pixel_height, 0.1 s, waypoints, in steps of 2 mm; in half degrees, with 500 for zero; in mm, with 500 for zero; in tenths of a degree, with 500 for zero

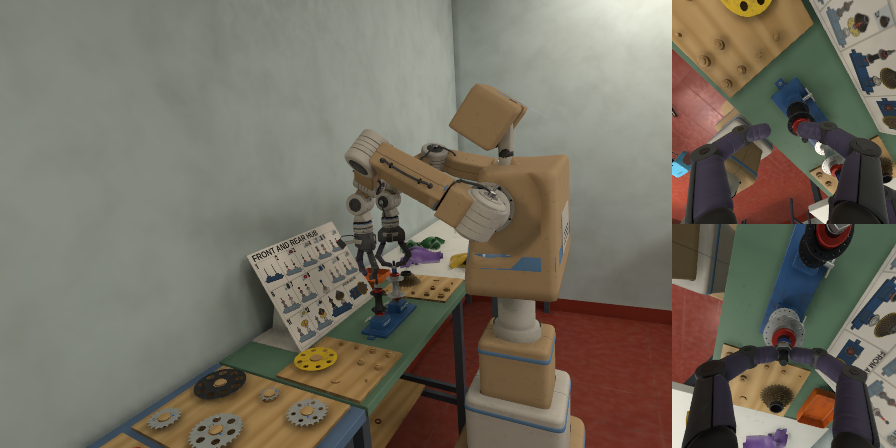R 151 455 1361, 0 100 0, -97 0 23, 12, tips 0 -15 130, 0 14 131. L 54 430 1211, 1 100 0, -35 0 94, 27, tips 0 22 130, 0 -22 131. Base. Camera 1426, -2 20 98, 99 11 0

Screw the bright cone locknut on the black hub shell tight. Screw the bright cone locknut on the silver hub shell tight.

R393267485500500500488t500513492i500479487 L367277498500499500503t500502500i500497500 B500499499
